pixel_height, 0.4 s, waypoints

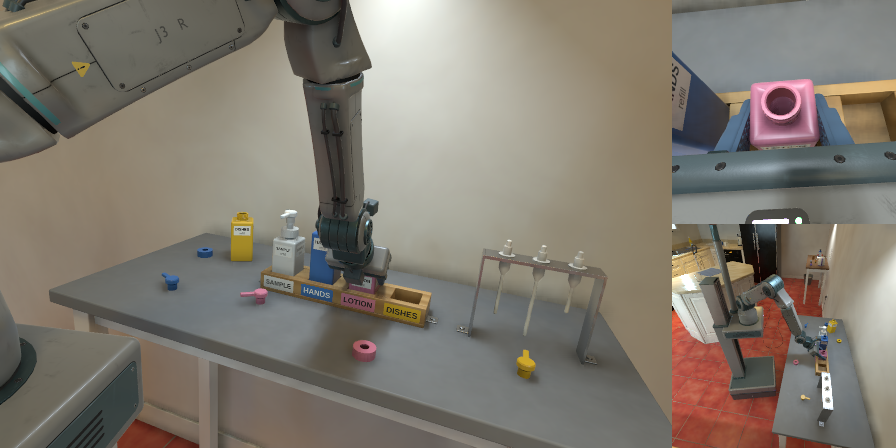R 87 305 755, 27 64 72, 94 0 -34, 53. Base. Camera 367, 2 26 97, 100 -8 0

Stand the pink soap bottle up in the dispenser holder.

R365276058499500501491 B500500500
